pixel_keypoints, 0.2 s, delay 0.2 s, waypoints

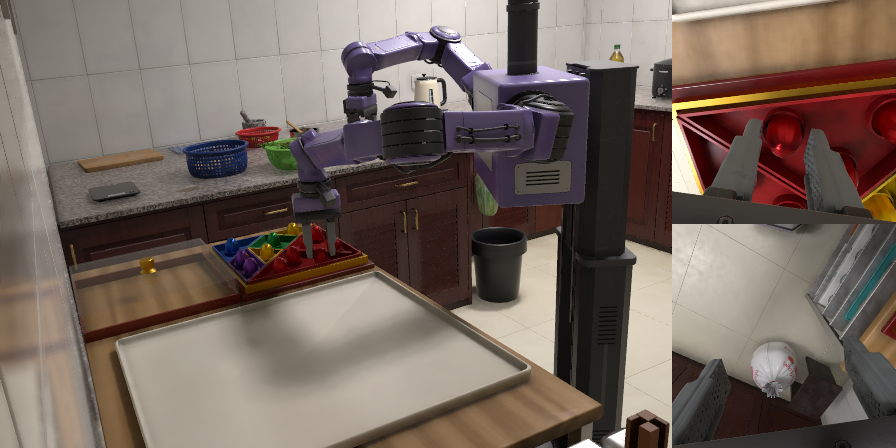R 74 -213 1624, 8 95 31, -42 31 -85, 94. L -33 54 1307, 8 95 31, -99 12 -11, 37. Base. Camera 502, -8 -95 -31

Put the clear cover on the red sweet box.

R524308500535371500518384500 L476410484467496485495491485 B500500500
